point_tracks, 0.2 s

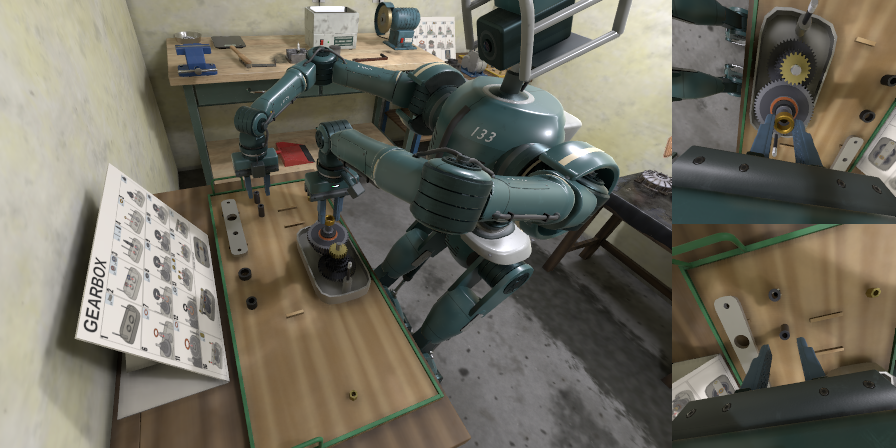R -216 -90 926, -7 73 68, 93 -20 31, 36. L -16 -18 793, -7 73 68, -93 20 -31, 26. Base. Camera 676, 7 -73 -68
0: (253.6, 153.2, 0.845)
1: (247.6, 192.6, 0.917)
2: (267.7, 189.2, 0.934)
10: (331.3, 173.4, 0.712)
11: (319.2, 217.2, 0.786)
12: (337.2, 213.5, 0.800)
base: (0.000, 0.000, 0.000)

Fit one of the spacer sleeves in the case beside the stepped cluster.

0: (253.5, 153.2, 0.845)
1: (247.6, 192.6, 0.917)
2: (267.7, 189.2, 0.934)
10: (331.3, 174.7, 0.713)
11: (324.4, 217.2, 0.792)
12: (332.2, 215.6, 0.798)
